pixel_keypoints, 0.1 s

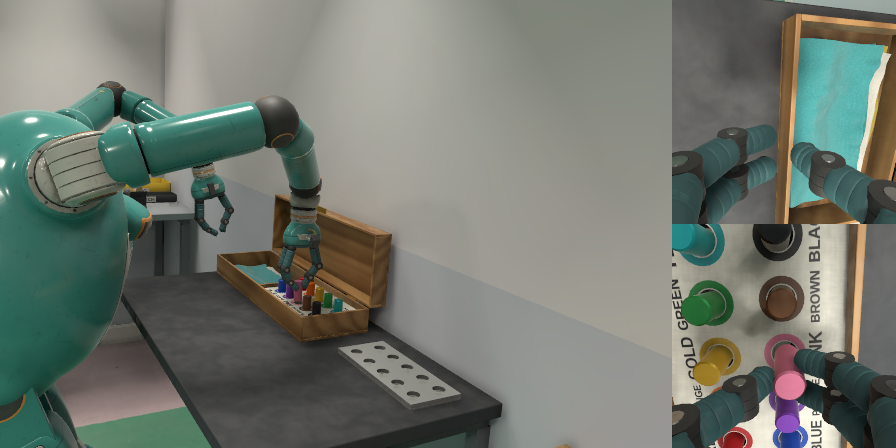R -85 137 1430, -7 98 21, -88 4 -48, 10, tips 0 -13 145, 12 15 146, -12 14 147. L -320 11 1650, 17 94 31, 86 -29 41, 8, tips 0 13 145, 12 -13 147, -12 -12 147. Base. Camera 508, 6 -98 -19

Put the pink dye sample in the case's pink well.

R466511500467585498459585502t500509497i500492497m500492497 L371441500387501501376508499t500500500i500500500m500500500 B500500500
